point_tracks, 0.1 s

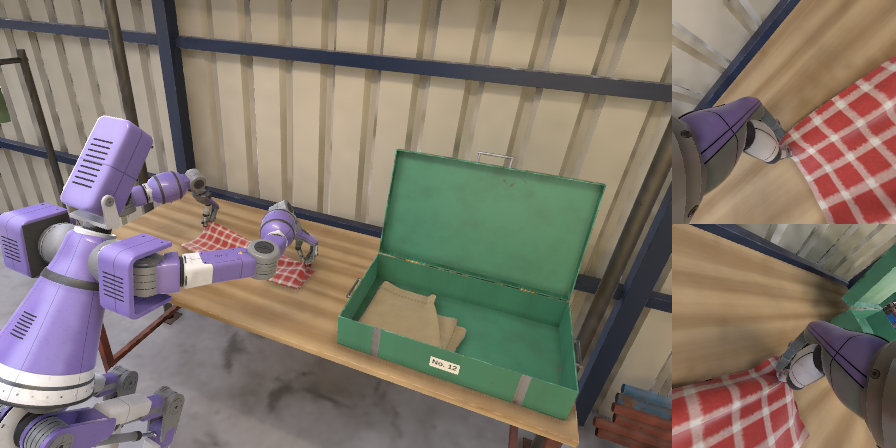R -119 134 1598, -12 93 35, 95 1 30, 0, tips 15 45 122, 21 54 124, 4 54 124, -12 51 122. L -550 0 1804, -28 92 26, -45 11 -89, 0, tips 15 -41 124, 21 -54 126, 5 -51 125, -13 -46 122. Base. Camera 947, 4 -87 -48
0: (306.6, 229.0, 1.556)
1: (301.0, 258.4, 1.595)
2: (306.2, 258.3, 1.601)
3: (0.015, 0.045, 0.122)
4: (0.021, 0.054, 0.124)
5: (0.004, 0.054, 0.124)
6: (-0.012, 0.051, 0.122)
10: (211.9, 196.5, 1.773)
11: (204.4, 223.2, 1.795)
12: (207.8, 222.7, 1.813)
13: (0.015, -0.041, 0.124)
14: (0.021, -0.054, 0.126)
15: (0.005, -0.051, 0.125)
16: (-0.013, -0.046, 0.122)
base: (0.000, 0.000, 0.000)

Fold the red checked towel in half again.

0: (307.0, 230.6, 1.562)
1: (301.4, 259.8, 1.602)
2: (306.5, 259.7, 1.608)
3: (0.017, 0.051, 0.119)
4: (0.020, 0.049, 0.123)
5: (0.004, 0.052, 0.123)
6: (-0.012, 0.052, 0.122)
10: (212.6, 197.8, 1.779)
11: (204.9, 224.4, 1.800)
12: (208.3, 224.0, 1.818)
13: (0.016, -0.056, 0.119)
14: (0.020, -0.043, 0.122)
15: (0.004, -0.047, 0.123)
